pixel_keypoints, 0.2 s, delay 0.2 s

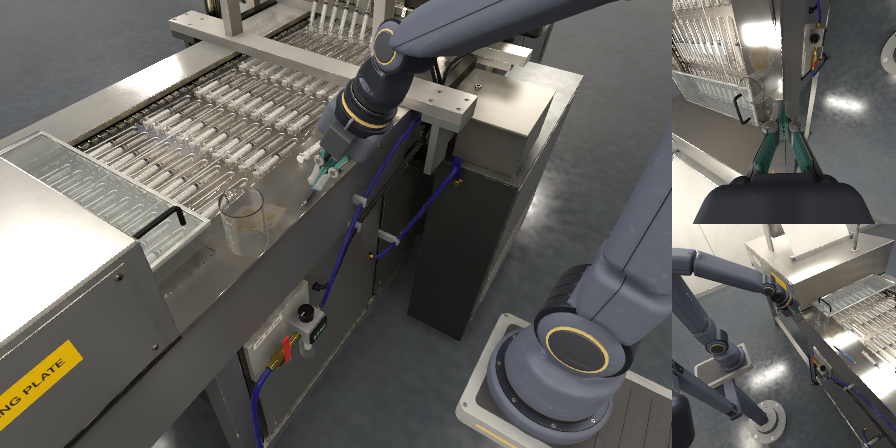R -20 -65 631, -39 48 79, 76 65 -2, 0. Camera 1503, 1 -71 -71

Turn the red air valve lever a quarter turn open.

R501399578465462571480473576
